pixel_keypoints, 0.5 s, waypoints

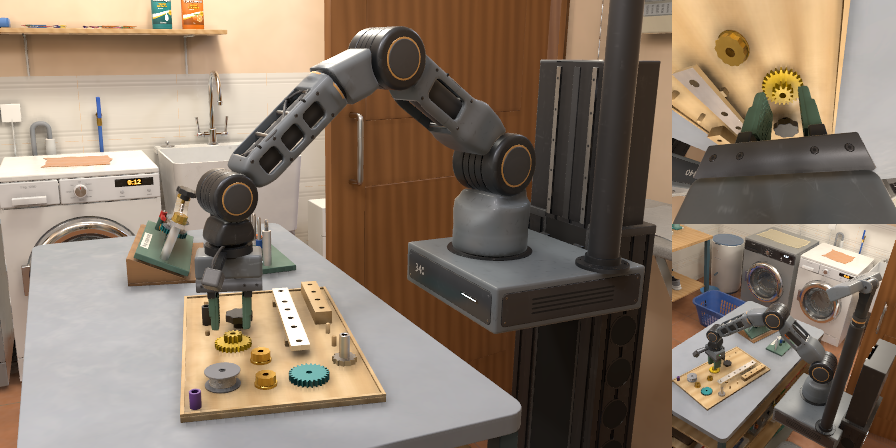R -157 141 1034, 0 97 24, -99 3 -12, 35. Base. Camera 439, 0 -97 -24

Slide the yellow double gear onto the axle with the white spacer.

R394544507415657506379659506 B500500500
